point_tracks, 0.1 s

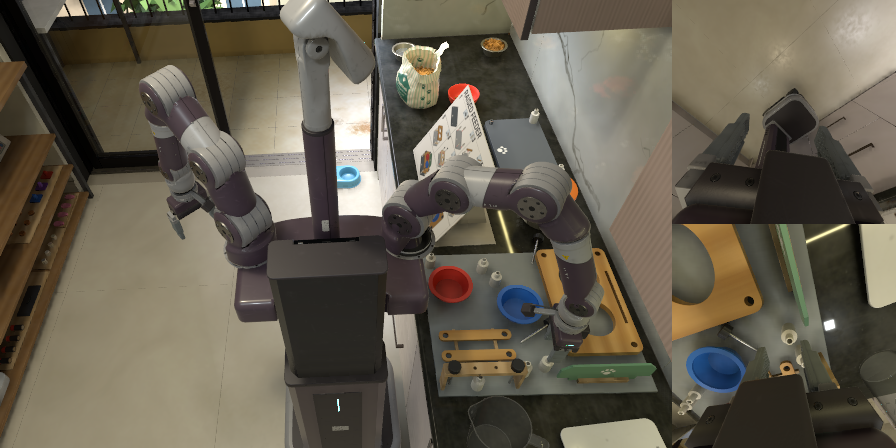R 511 290 1247, 4 63 77, -13 77 -62, 46. L -387 -1 1474, 3 64 77, 75 -53 41, 94. Base. Camera 1260, -4 -64 -77
0: (567.4, 321.3, 1.154)
1: (550.4, 333.6, 1.267)
2: (554.1, 359.4, 1.226)
10: (185.0, 193.3, 1.382)
11: (213.0, 212.0, 1.498)
12: (178.1, 233.7, 1.451)
base: (0.000, 0.000, 0.000)

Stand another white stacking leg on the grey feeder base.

0: (568.8, 326.2, 1.150)
1: (551.9, 338.8, 1.263)
2: (555.4, 364.7, 1.221)
10: (185.0, 193.2, 1.382)
11: (213.0, 212.0, 1.498)
12: (178.1, 233.6, 1.452)
